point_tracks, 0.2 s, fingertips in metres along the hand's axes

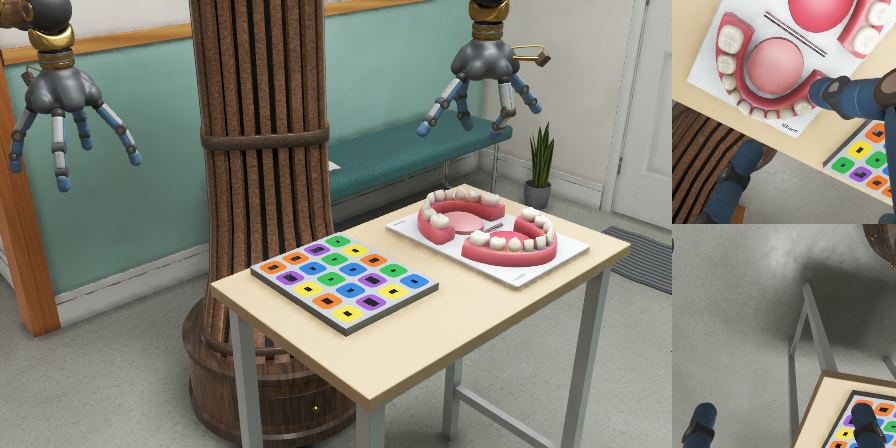R -495 -120 1326, 2 90 43, 99 -7 11, 195, tips 0 -110 179, 109 0 179, 0 109 179, -109 0 179. L 298 -198 1427, 3 91 42, 47 36 -80, 59, tips 0 39 179, 146 0 157, 0 -39 179, -145 0 158. Base. Camera 689, -2 -90 -43
0: (63.2, 98.7, 1.274)
1: (16.1, 163.8, 1.314)
2: (132.9, 156.7, 1.338)
3 thumb: (0.000, -0.110, 0.179)
4 index: (0.109, 0.000, 0.179)
5 middle: (0.000, 0.109, 0.179)
6 ring: (-0.109, 0.000, 0.179)
10: (484.0, 68.0, 1.376)
11: (492.9, 131.5, 1.395)
12: (468.1, 121.8, 1.459)
13 thumb: (0.000, 0.039, 0.179)
14 index: (0.146, 0.000, 0.157)
15 middle: (0.000, -0.039, 0.179)
16 ring: (-0.145, 0.000, 0.158)
base: (0.000, 0.000, 0.000)

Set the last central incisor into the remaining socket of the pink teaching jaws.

0: (63.3, 98.8, 1.274)
1: (16.2, 164.0, 1.314)
2: (132.9, 156.9, 1.338)
10: (473.4, 63.6, 1.397)
11: (481.7, 126.3, 1.417)
12: (457.8, 116.5, 1.480)
14 index: (0.145, 0.000, 0.157)
15 middle: (0.000, -0.040, 0.179)
16 ring: (-0.146, 0.000, 0.158)
